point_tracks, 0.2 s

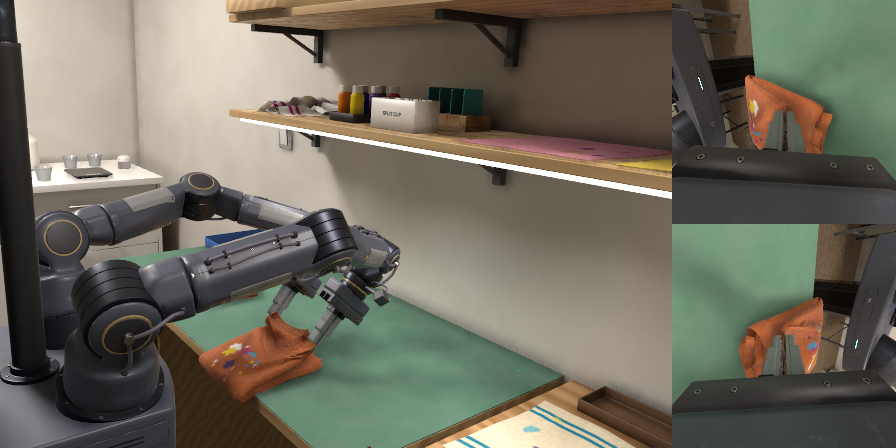R -41 239 1264, -60 78 -15, -55 -54 -64, 4. L -141 202 1396, -52 81 -26, 62 57 55, 3. Base. Camera 615, 4 -97 -24
0: (350.0, 291.3, 1.283)
1: (318.8, 339.8, 1.272)
2: (312.3, 334.9, 1.257)
10: (301.9, 267.3, 1.427)
11: (277.3, 313.0, 1.402)
12: (270.6, 308.2, 1.390)
base: (0.000, 0.000, 0.000)

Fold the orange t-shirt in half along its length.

0: (355.1, 297.9, 1.296)
1: (322.7, 345.0, 1.281)
2: (317.3, 340.5, 1.268)
10: (307.0, 273.5, 1.440)
11: (281.0, 317.8, 1.412)
12: (275.3, 313.3, 1.401)
